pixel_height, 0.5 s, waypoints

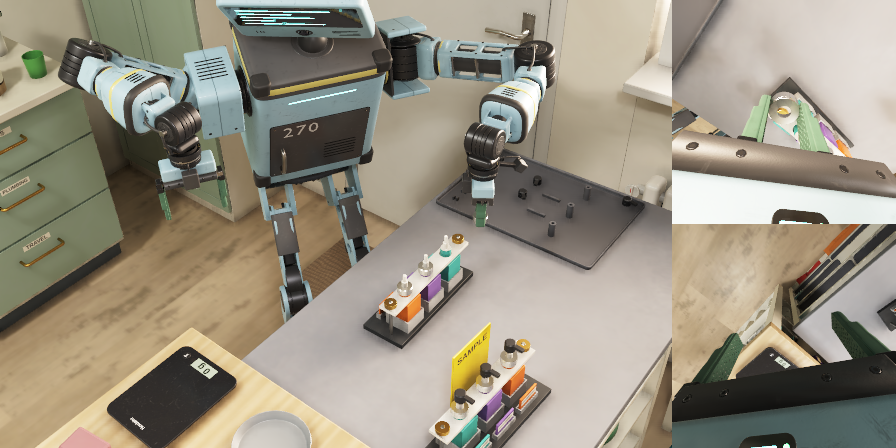R -363 1038 1359, 0 100 0, 95 0 30, 110. L 266 1185 1464, 0 100 0, -11 0 -99, 33. Base. Camera 1362, -4 63 78, 100 6 0

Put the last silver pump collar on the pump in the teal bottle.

R195206324500500500500 L446224188500447501467 B500500500
